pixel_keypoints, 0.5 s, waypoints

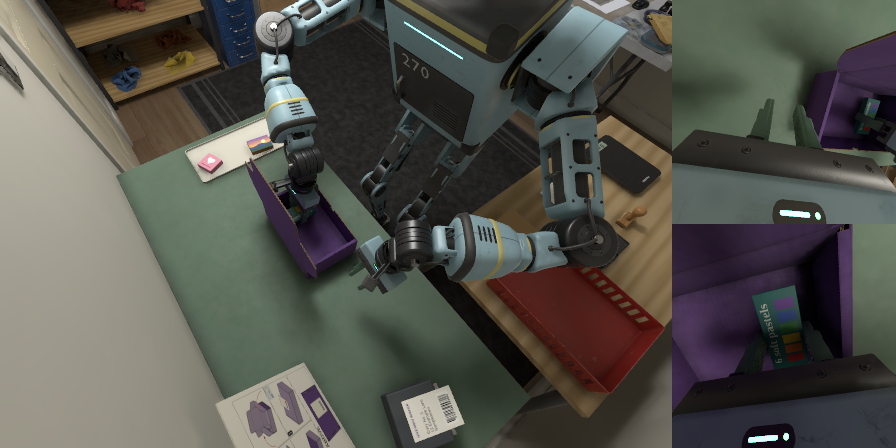R -113 -36 960, -18 56 81, -55 -74 38, 50. L 55 131 767, -44 45 77, -53 -83 18, 28. Base. Camera 857, 4 -48 -87

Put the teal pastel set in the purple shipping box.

R466447516470500512455470517 L550553503516567502527593503 B500500500
